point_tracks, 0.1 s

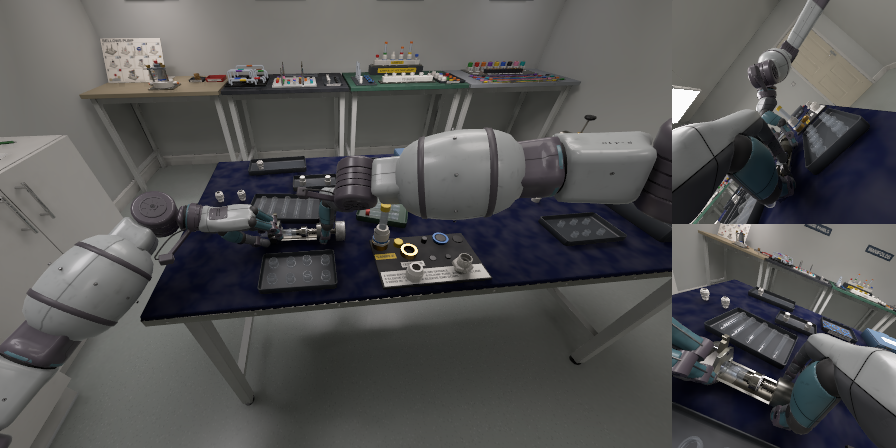R -34 15 713, -20 75 62, -6 -64 76, 24, tips 21 26 153, 22 86 155, 9 56 78. L -170 37 676, 55 41 73, -82 44 38, 13, tips 21 -34 153, 23 -82 155, 9 -54 92. Base. Head -1 40. Camera 505, 0 -76 -65
0: (331.2, 192.2, 0.638)
1: (322.8, 234.0, 0.696)
2: (322.4, 223.3, 0.730)
3: (0.021, 0.026, 0.153)
4: (0.022, 0.086, 0.155)
5: (0.009, 0.056, 0.078)
10: (230.4, 217.9, 0.589)
11: (265.0, 240.0, 0.682)
12: (274.2, 234.7, 0.669)
13: (0.021, -0.034, 0.153)
14: (0.023, -0.082, 0.155)
15: (0.009, -0.054, 0.092)
base: (0.000, 0.000, 0.000)
head: (-0.023, 0.703)

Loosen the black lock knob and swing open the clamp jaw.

0: (331.2, 191.8, 0.637)
1: (322.8, 231.7, 0.701)
2: (322.5, 224.8, 0.723)
3: (0.024, 0.060, 0.144)
4: (0.027, 0.053, 0.144)
5: (0.009, 0.055, 0.079)
10: (230.5, 217.9, 0.589)
11: (265.9, 239.6, 0.681)
12: (273.3, 235.3, 0.671)
13: (0.021, -0.039, 0.153)
14: (0.023, -0.078, 0.155)
15: (0.009, -0.054, 0.093)
head: (-0.026, 0.704)
